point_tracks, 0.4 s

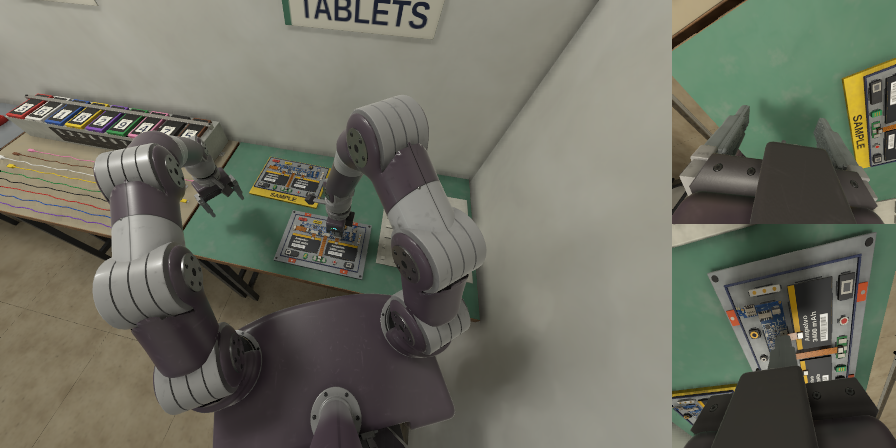R 7 28 778, 0 52 85, -24 83 -50, 0. L -363 -67 791, 0 52 86, 75 -57 34, 94. Base. Camera 726, 0 -52 -85
0: (337.3, 210.9, 0.675)
1: (337.7, 229.1, 0.783)
2: (336.3, 234.4, 0.773)
10: (208.6, 178.0, 0.688)
11: (240.3, 193.5, 0.810)
12: (209.1, 212.2, 0.771)
base: (0.000, 0.000, 0.000)

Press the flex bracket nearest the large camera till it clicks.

0: (337.5, 199.4, 0.631)
1: (340.8, 210.1, 0.759)
2: (333.2, 237.0, 0.709)
10: (208.7, 178.1, 0.688)
11: (240.3, 193.5, 0.810)
12: (209.1, 212.2, 0.771)
